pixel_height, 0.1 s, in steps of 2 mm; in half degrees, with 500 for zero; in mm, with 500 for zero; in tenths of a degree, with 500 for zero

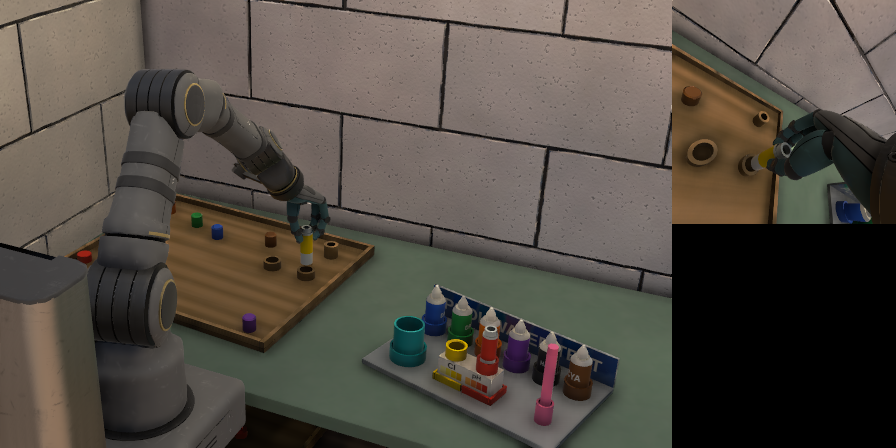R -38 737 1478, 0 100 0, 80 0 60, 15, tips 13 25 105, 20 53 105, 6 53 105. Base. Camera 1692, 1 44 90, 100 -2 0

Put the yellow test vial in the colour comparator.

R309233480500500500485t501510498i499495499m500496499 B500500500
